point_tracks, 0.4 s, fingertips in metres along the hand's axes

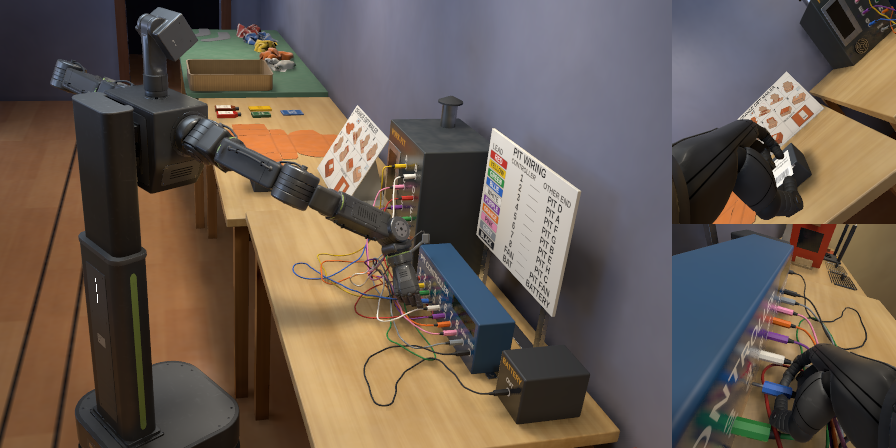R 215 206 1869, 34 76 55, 0 59 -81, 2, tips 14 28 90, 17 47 92, 6 38 52, -9 37 47, -18 35 43. L -451 -268 2508, 28 84 47, -93 35 -7, 13, tips 14 -21 90, 14 -58 91, 5 -36 62, -8 -34 56, -18 -33 50. Base. Camera 994, 5 -91 -42
0: (405.0, 269.6, 1.803)
1: (418.2, 300.4, 1.878)
2: (419.0, 306.3, 1.860)
3 thumb: (0.014, 0.028, 0.090)
4 index: (0.017, 0.047, 0.092)
5 middle: (0.006, 0.038, 0.052)
6 ring: (-0.009, 0.037, 0.047)
7 little: (-0.018, 0.035, 0.043)
10: (191.0, 113.5, 2.452)
11: (199.6, 146.8, 2.507)
12: (208.7, 143.4, 2.509)
13 thumb: (0.014, -0.021, 0.090)
14 index: (0.014, -0.058, 0.091)
15 middle: (0.005, -0.036, 0.062)
16 ring: (-0.008, -0.034, 0.056)
17 little: (-0.018, -0.033, 0.050)
base: (0.000, 0.000, 0.000)

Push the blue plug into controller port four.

0: (407.3, 269.1, 1.804)
1: (420.2, 300.5, 1.878)
2: (420.9, 305.8, 1.862)
3 thumb: (0.015, 0.036, 0.087)
4 index: (0.017, 0.038, 0.087)
5 middle: (0.005, 0.038, 0.052)
6 ring: (-0.009, 0.037, 0.046)
10: (191.0, 113.5, 2.451)
11: (199.6, 146.8, 2.507)
12: (208.8, 143.4, 2.509)
14 index: (0.014, -0.057, 0.091)
16 ring: (-0.008, -0.034, 0.055)
17 little: (-0.018, -0.033, 0.049)
